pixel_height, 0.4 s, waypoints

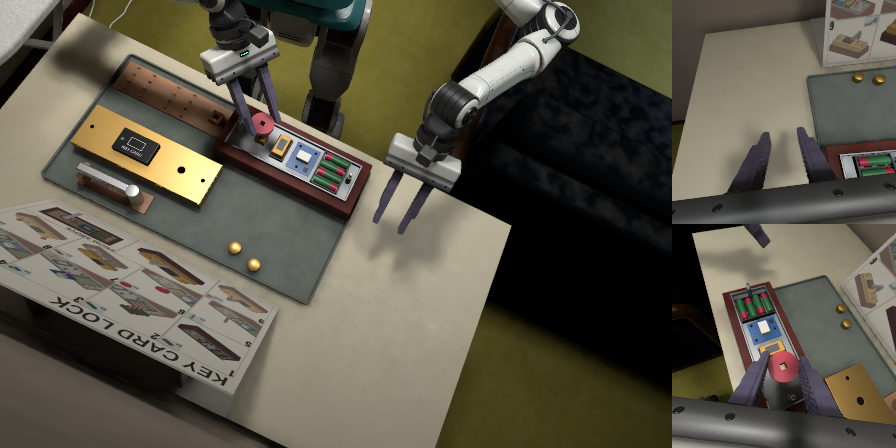R 5 910 493, 33 83 -45, -81 0 -58, 45. L 258 918 305, -21 83 -52, -93 0 37, 41. Base. Camera 1044, 15 94 30, 99 -16 0

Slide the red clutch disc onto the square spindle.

R261122128499502500494 L389220126 B500500500
